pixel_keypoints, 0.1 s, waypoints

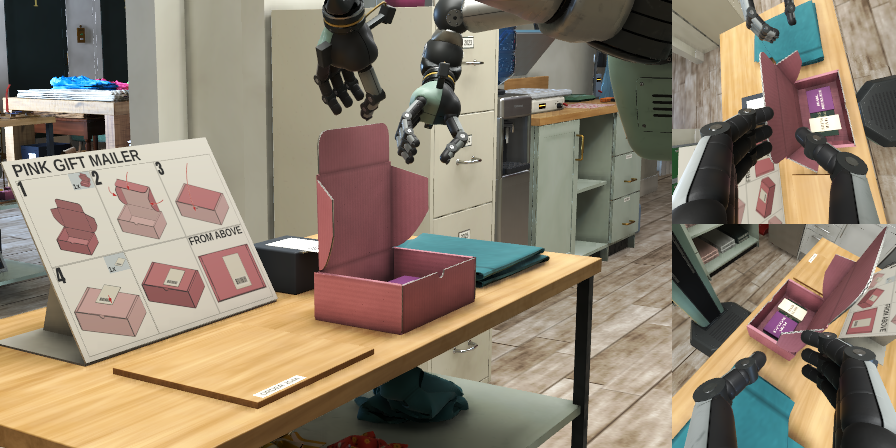R 161 -126 1821, -16 80 -58, -97 -22 -4, 40, tips 0 -30 145, 23 28 147, 0 28 147, -23 28 147. L 31 -183 1600, 12 70 70, 65 48 -59, 26, tips 0 22 145, 23 -21 147, 0 -21 146, -23 -21 146. Camera 433, 0 -98 -18

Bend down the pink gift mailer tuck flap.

R595360518598418504567412512t500500500i500500500m500500500r500500500 L505229513527324520500308516t500500500i500500500m500500500r500500500
